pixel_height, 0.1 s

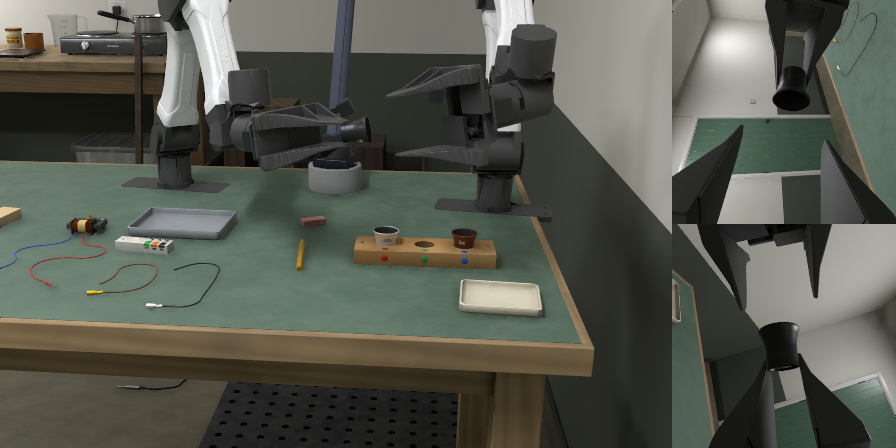R 9 224 1078, 55 -13 -83, -13 -99 7, 27. L 85 209 1063, -90 12 -42, 17 98 -8, 75. Camera 417, 0 31 95, 100 0 0

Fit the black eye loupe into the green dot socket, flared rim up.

R342131194500501498496 L398122209501500502500
